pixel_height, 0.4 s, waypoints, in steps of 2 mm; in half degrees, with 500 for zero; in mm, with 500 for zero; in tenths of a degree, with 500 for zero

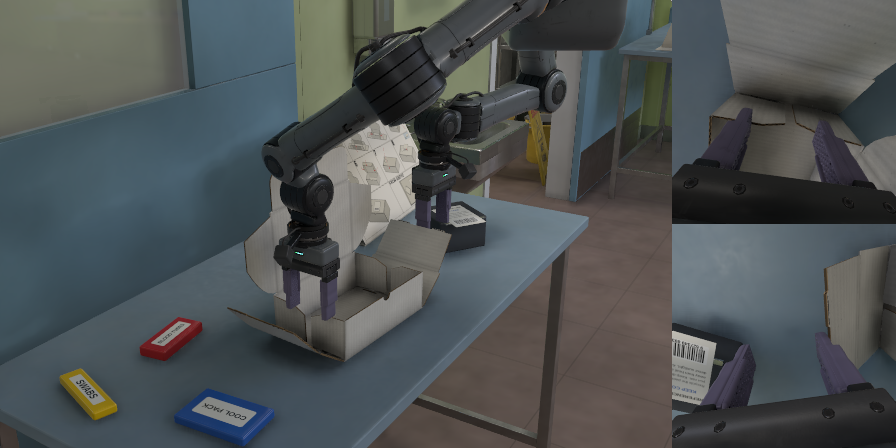R 190 612 1543, 0 100 0, -62 0 -79, 65. L -57 637 1223, 0 100 0, -81 0 59, 66. Base. Camera 1574, -1 37 93, 100 2 0

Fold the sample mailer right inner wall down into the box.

R418213498500500500501 L313310464500500500501 B500500500
